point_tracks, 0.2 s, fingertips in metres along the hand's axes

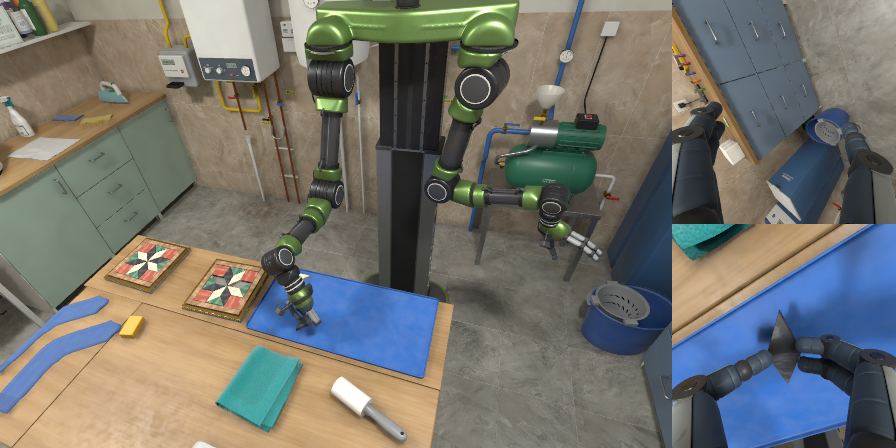R -96 303 1178, 9 76 64, -72 -40 57, 23, tips 0 -20 129, 12 20 131, -12 20 131. L 766 102 1202, 65 75 14, -33 11 94, 126, tips 0 75 145, 12 -74 147, -12 -74 147. Base. Camera 1874, -9 -76 -65
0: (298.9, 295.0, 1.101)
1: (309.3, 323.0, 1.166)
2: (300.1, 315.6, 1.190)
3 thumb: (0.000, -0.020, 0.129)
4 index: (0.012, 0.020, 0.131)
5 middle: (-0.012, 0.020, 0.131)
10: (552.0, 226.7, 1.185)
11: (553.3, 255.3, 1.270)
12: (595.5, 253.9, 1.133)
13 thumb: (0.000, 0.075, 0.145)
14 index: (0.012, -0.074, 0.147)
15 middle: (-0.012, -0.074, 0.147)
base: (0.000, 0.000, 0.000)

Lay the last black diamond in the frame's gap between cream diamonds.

0: (282.8, 284.0, 1.123)
1: (291.9, 311.2, 1.191)
2: (287.2, 305.8, 1.209)
3 thumb: (0.000, -0.013, 0.125)
4 index: (0.012, 0.013, 0.128)
5 middle: (-0.012, 0.014, 0.128)
10: (551.9, 226.7, 1.186)
11: (553.2, 255.3, 1.270)
12: (595.4, 253.8, 1.133)
